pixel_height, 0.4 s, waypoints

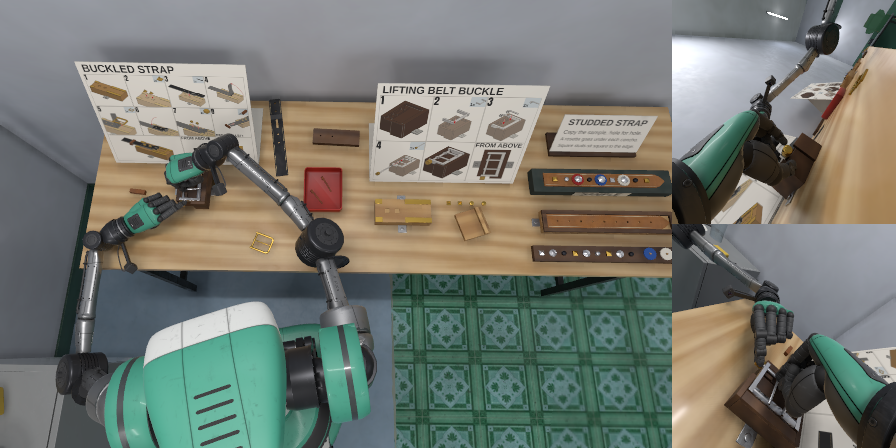R -411 1083 421, -26 97 -5, -95 -26 -19, 0, tips 21 43 81, 17 47 124, 6 43 74, -10 40 66, -22 38 60. L -422 1099 375, 62 49 61, -62 78 1, 15, tips 15 -26 124, 15 -68 125, 7 -43 74, -10 -40 66, -22 -39 60. Base. Camera 1149, 1 96 28, 100 -1 0

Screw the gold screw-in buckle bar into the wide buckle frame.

R184188059500500499500t501500500i499502501m500500500r500499500l500500500 L179205048500500501491t500494500i500507500m500500499r500500500l500500500 B500500500
